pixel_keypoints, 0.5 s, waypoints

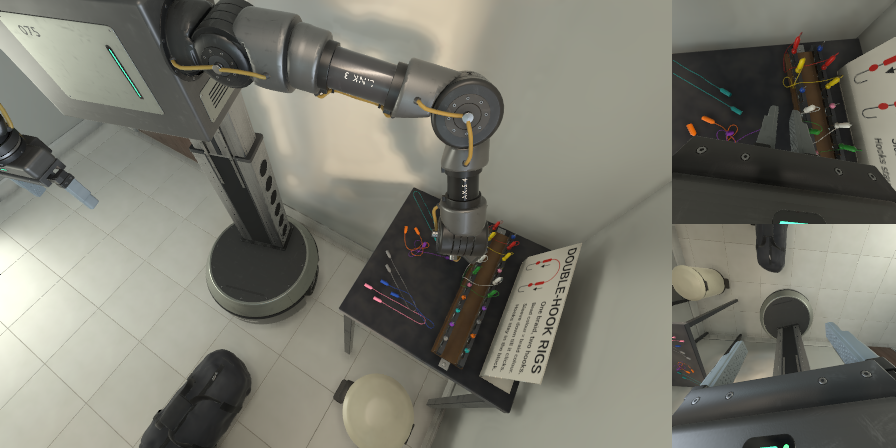R -519 -55 622, 3 49 87, -97 -21 15, 110. L 352 53 878, 48 11 87, 59 69 -42, 18. Base. Camera 1689, -3 -49 -87

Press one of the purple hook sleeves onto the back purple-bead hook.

R172391500 L636517480635530497621520492 B500500500
